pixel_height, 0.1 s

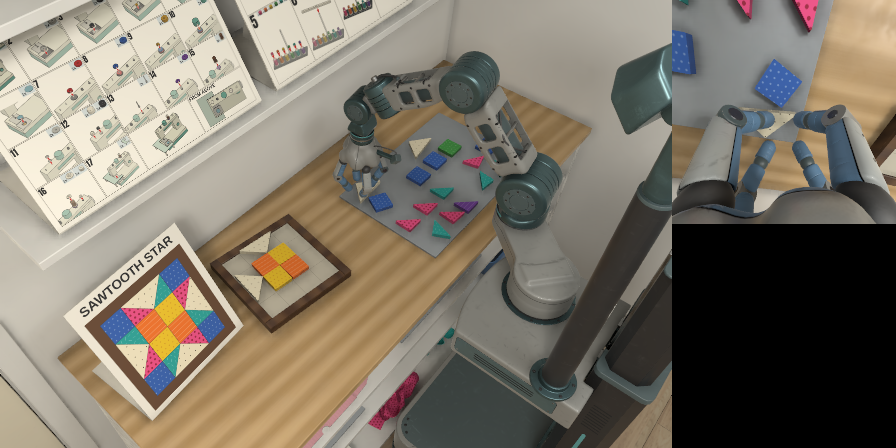R 57 1166 1141, 0 100 0, -97 0 -24, 41, tips 0 -30 158, 30 0 157, 0 30 158, -30 0 158. Base. Camera 1229, 0 76 65, 100 1 0

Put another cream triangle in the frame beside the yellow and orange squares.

R365179059500509500499t500500500i500500500m500500500r500500500 B500500500
